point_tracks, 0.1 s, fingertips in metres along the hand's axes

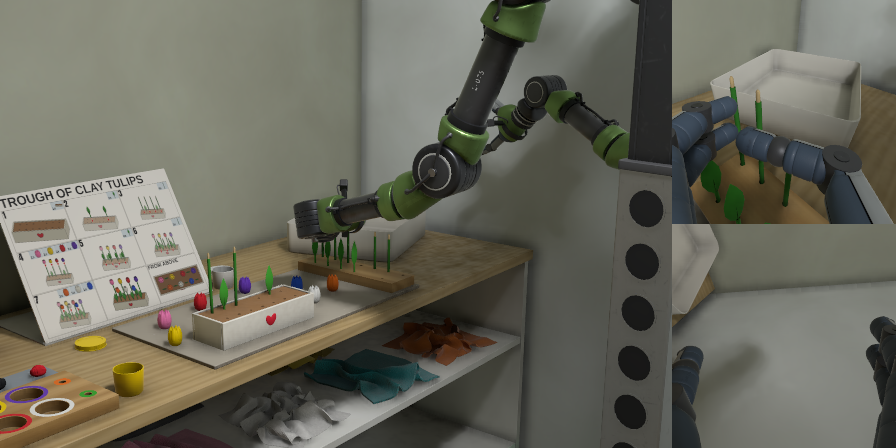R 354 -251 2226, -60 -7 80, -8 -99 -14, 126, tips 0 -75 146, 12 74 147, -12 74 147. L 21 -20 2075, 0 -6 100, 100 4 0, 5, tips 0 -22 123, 12 -44 146, -12 -44 147. Base. Camera 611, 0 -97 -23
0: (511.9, 122.2, 2.130)
1: (477.4, 152.3, 2.236)
2: (474.1, 94.0, 2.215)
3 thumb: (0.000, -0.075, 0.146)
4 index: (0.012, 0.074, 0.147)
5 middle: (-0.012, 0.074, 0.147)
10: (344.6, 217.2, 1.956)
11: (349.4, 214.7, 2.075)
12: (338.7, 214.3, 2.075)
13 thumb: (0.000, -0.022, 0.123)
14 index: (0.012, -0.044, 0.146)
15 middle: (-0.012, -0.044, 0.147)
base: (0.000, 0.000, 0.000)

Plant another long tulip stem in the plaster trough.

0: (512.0, 122.4, 2.130)
1: (477.4, 152.5, 2.236)
2: (474.2, 94.3, 2.215)
10: (345.0, 215.5, 1.963)
11: (350.0, 214.8, 2.083)
12: (339.2, 214.5, 2.083)
13 thumb: (0.000, -0.023, 0.122)
14 index: (0.012, -0.044, 0.147)
